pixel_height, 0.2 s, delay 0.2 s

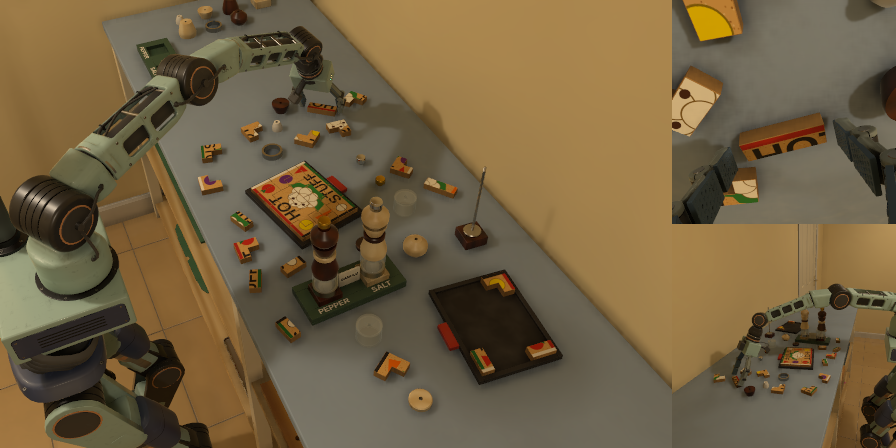R -38 1103 1524, 13 89 43, -96 1 27, 93. Base. Camera 1135, 0 72 70, 100 0 0

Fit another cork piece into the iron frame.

R320103033500500500480 B500500500
